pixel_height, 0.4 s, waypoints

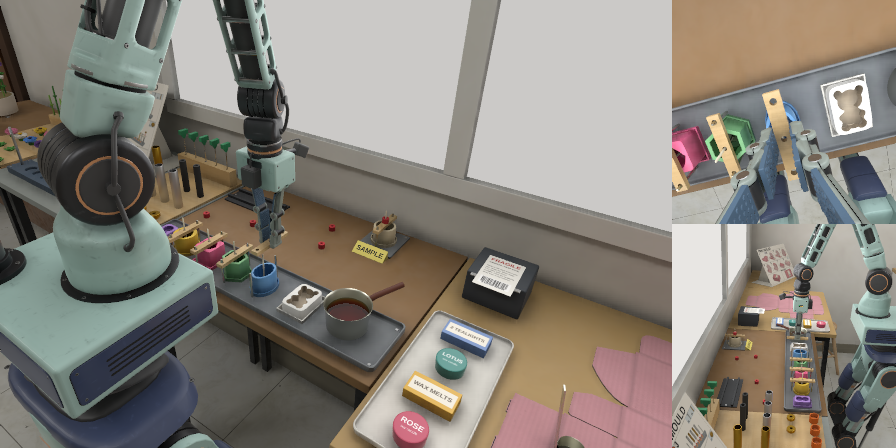R -120 502 782, 0 100 0, 83 0 -56, 15. Base. Camera 634, 1 52 86, 100 -3 0

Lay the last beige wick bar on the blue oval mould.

R270237129499499499493 B500500500
